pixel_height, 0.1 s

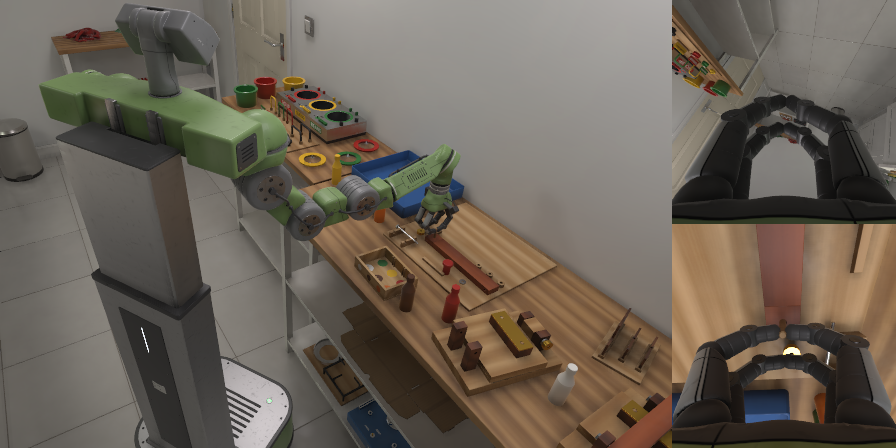R 345 913 1225, 1 100 -2, -86 0 -51, 2, tips 19 -10 130, 18 9 130, -18 5 129, -18 -5 129. L -683 698 1518, -3 71 71, -85 35 -39, 0, tips 18 8 146, 18 -5 146, -18 -6 146, -18 7 146. Base. Camera 961, 2 59 80, 100 -4 0

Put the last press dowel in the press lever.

R431230043500500500498t500512492i500480486m500482488r500516488 L127117263t500498499i500503498m500503499r500497498 B500500500
